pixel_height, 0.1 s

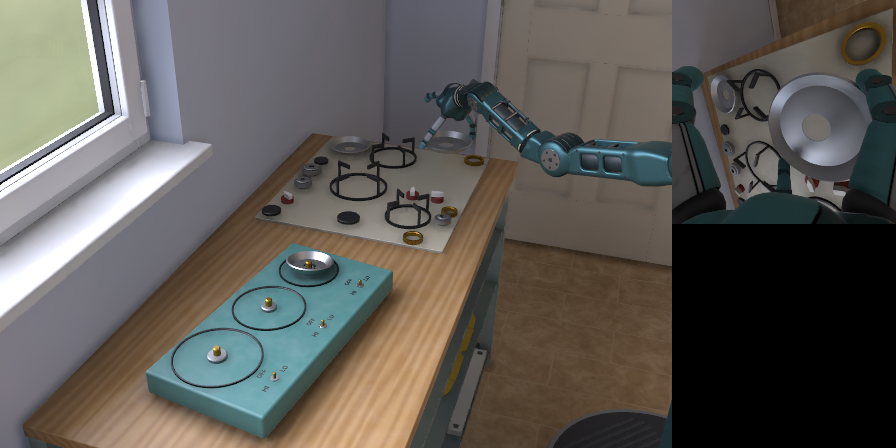R 286 866 2071, -24 83 51, 35 56 -75, 148, tips 0 -97 145, 79 45 148, -79 45 148. Base. Camera 1004, 0 49 87, 100 1 0

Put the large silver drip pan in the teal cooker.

R440127138500500500500t500500501i492496504m508496504 B500500503
